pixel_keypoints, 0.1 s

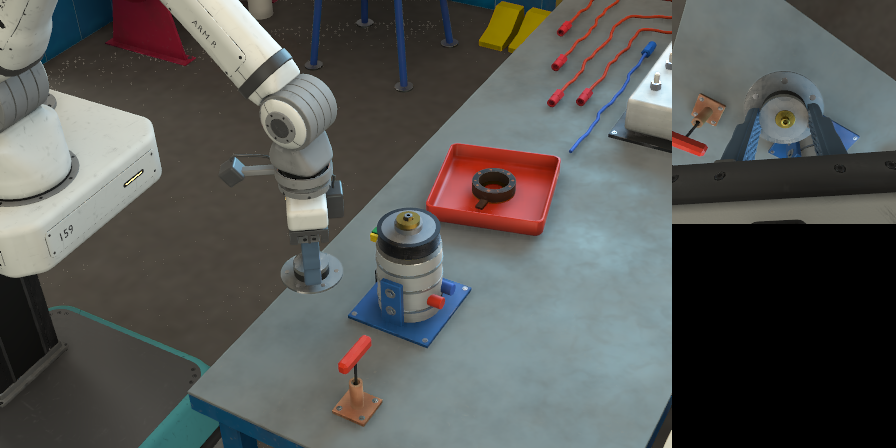R -31 48 1313, 5 79 61, -7 -61 79, 45. Camera 971, -6 -79 -61

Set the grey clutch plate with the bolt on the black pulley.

R491381483498520487494481482
